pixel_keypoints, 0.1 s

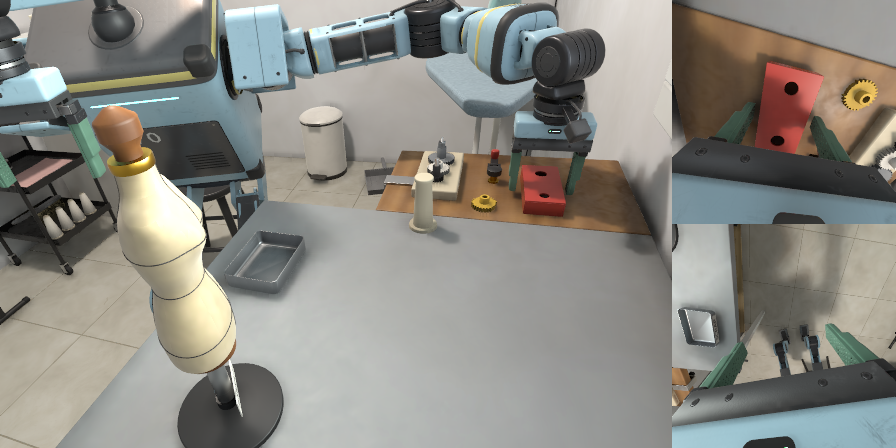R -369 -68 550, 10 82 56, -99 10 2, 110. L 350 -68 728, 9 82 57, -95 -10 30, 78. Base. Camera 410, -10 -82 -56

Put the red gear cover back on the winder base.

L716339500678438496727442505 B500500500
